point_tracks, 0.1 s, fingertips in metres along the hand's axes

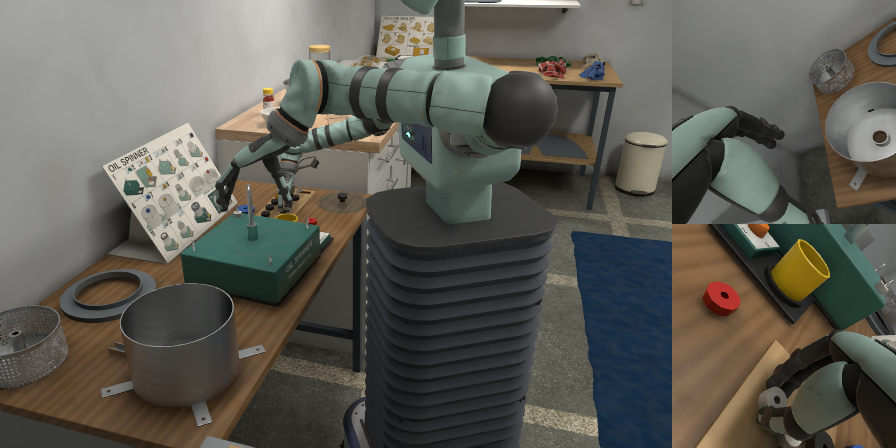R -153 -47 1805, 2 90 44, -30 42 -86, 16, tips 13 23 104, 20 50 105, 5 52 105. L -125 -37 901, 1 90 44, 99 -7 13, 81, tips 13 10 103, 18 -89 104, 3 -90 105. Base. Camera 1501, -1 -90 -43
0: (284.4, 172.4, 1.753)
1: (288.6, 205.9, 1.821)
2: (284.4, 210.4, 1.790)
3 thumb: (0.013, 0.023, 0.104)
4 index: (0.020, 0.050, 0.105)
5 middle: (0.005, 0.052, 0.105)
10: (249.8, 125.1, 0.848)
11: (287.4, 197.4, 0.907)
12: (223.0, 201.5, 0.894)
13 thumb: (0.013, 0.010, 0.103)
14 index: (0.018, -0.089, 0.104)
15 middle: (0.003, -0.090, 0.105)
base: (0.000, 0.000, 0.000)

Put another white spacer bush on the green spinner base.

0: (284.3, 172.5, 1.753)
1: (287.6, 206.9, 1.814)
2: (285.3, 209.4, 1.797)
3 thumb: (0.013, 0.029, 0.103)
4 index: (0.020, 0.047, 0.104)
5 middle: (0.005, 0.050, 0.105)
10: (249.9, 125.0, 0.848)
11: (287.4, 197.3, 0.907)
12: (223.0, 201.4, 0.894)
